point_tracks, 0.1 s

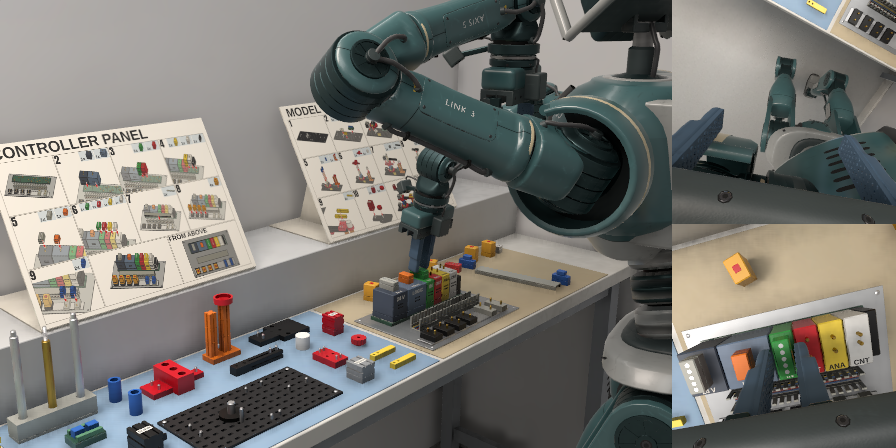R 165 78 1619, -12 91 39, 70 -20 69, 21. L 243 -102 1157, 0 96 28, 53 -23 81, 110. Base. Camera 1416, 0 -96 -28
0: (428.2, 206.7, 1.573)
1: (411.6, 264.9, 1.605)
2: (424.7, 260.1, 1.633)
10: (511.7, 65.4, 1.124)
11: (522.7, 144.2, 1.210)
12: (489.4, 159.2, 1.104)
base: (0.000, 0.000, 0.000)

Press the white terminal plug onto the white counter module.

0: (428.5, 201.4, 1.571)
1: (411.9, 259.8, 1.603)
2: (425.0, 255.1, 1.631)
